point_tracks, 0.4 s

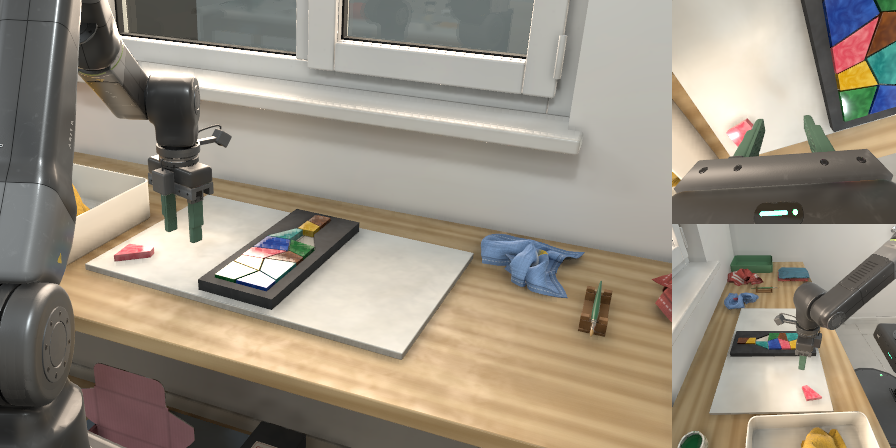R -258 9 1261, -3 91 41, 77 28 -58, 54. Base. Camera 605, 3 -91 -41
0: (178.2, 160.9, 1.212)
1: (168.3, 222.1, 1.282)
2: (196.7, 234.5, 1.239)
base: (0.000, 0.000, 0.000)

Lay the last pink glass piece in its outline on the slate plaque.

0: (132.1, 160.6, 1.236)
1: (133.6, 218.4, 1.316)
2: (142.0, 235.0, 1.255)
